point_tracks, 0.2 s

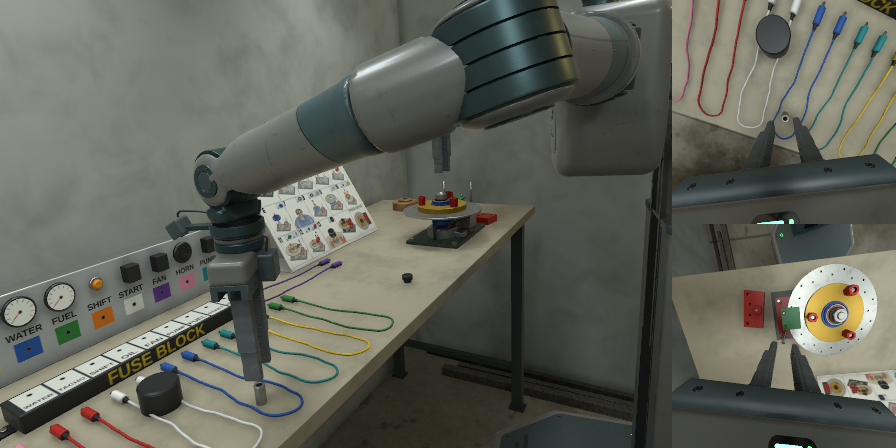R 324 -170 1436, 9 97 24, -75 23 -62, 26. L -108 190 646, 9 97 24, 9 -25 96, 34. Base. Camera 394, -9 -97 -24
0: (439.8, 127.2, 1.407)
1: (445.9, 166.0, 1.450)
2: (436.7, 168.3, 1.422)
10: (244.3, 279.4, 0.617)
11: (261.3, 351.1, 0.672)
12: (251.2, 372.2, 0.620)
base: (0.000, 0.000, 0.000)

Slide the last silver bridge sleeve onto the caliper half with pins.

0: (439.9, 127.4, 1.409)
1: (446.0, 166.1, 1.452)
2: (436.8, 168.4, 1.423)
10: (244.3, 278.6, 0.618)
11: (261.2, 350.3, 0.673)
12: (251.1, 371.4, 0.621)
